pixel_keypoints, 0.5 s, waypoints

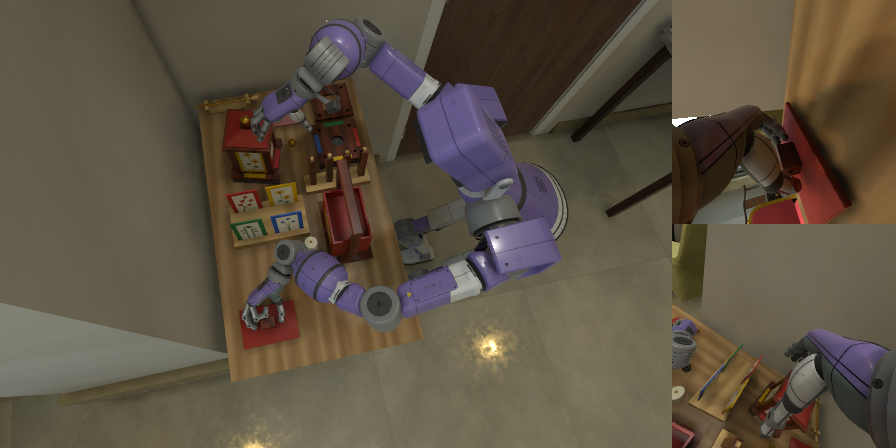R -123 -218 983, -3 34 94, -98 19 -10, 96, tips 15 -12 123, 21 106 124, 4 106 125, -13 107 122. L -193 274 1175, 16 94 31, 98 -20 9, 60, tips 15 -9 124, 24 -84 125, 7 -84 126, -10 -40 66. Base. Camera 1997, 3 -34 -94

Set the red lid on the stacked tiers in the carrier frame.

R442314500 L422587500442639499420647500t500491500i500510500m500511500r500500500
